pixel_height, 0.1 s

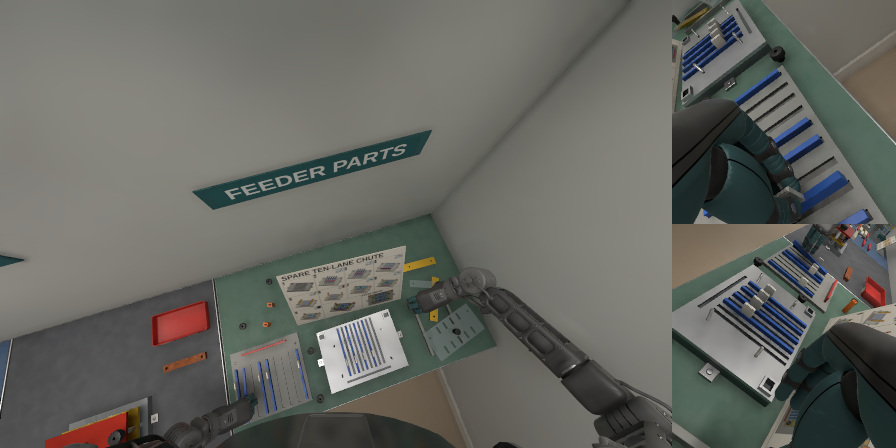R 297 850 35, 0 100 0, -93 0 -38, 42, tips 15 19 124, 21 75 125, 4 76 125, -12 76 122. L -299 940 -286, -10 99 -3, -95 -11 -30, 2, tips 15 -39 124, 21 -55 125, 4 -56 125, -13 -55 122. Base. Head 0 69. Camera 992, 0 93 36, 100 0 0

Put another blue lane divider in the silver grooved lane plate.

R421303142t501500499i500500499m500500500r500500500 L241411085500500500498t501490496i500506498m500504499r500505500 B500500500 E500499
